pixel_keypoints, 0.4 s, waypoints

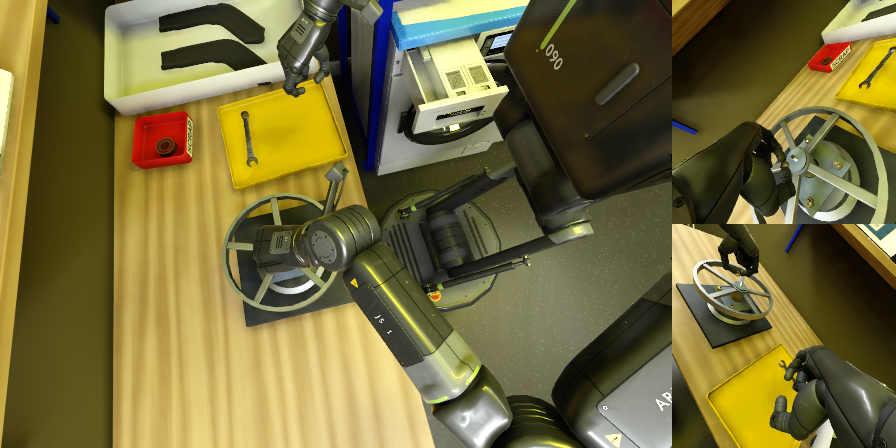R -54 -283 644, 6 31 95, -79 60 -15, 13, tips 17 27 106, 18 67 108, 6 44 74, -10 40 66, -21 39 60. L -95 50 580, -2 30 95, 99 11 -2, 3, tips 18 -34 106, 18 -57 107, 6 -45 62, -10 -42 56, -22 -41 51. Base. Camera 710, -6 -31 -95

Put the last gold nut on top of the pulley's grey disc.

R463220501t500500500i500500500m500500500l500500500 L429506523446533519437532519t500496498i500504498m500500500r500500501l500500500
